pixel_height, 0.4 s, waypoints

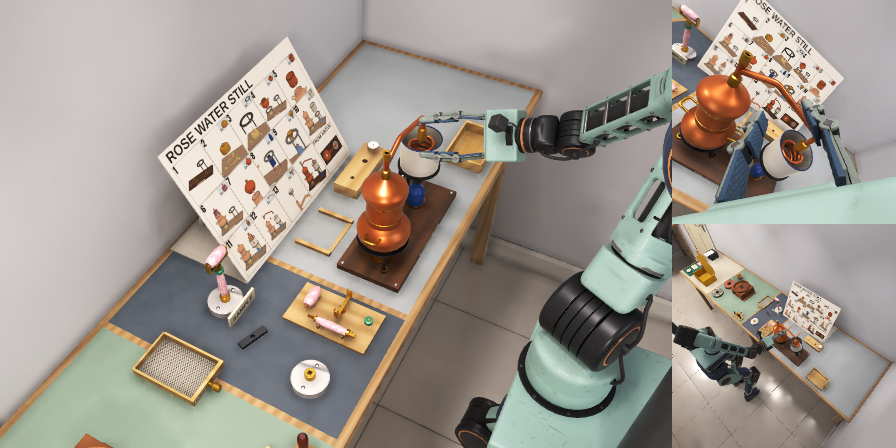R 177 864 1026, -83 36 42, 0 -76 65, 54. Base. Camera 1167, -1 74 68, 100 1 0

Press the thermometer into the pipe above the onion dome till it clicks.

R430136303500500500500 B494489500
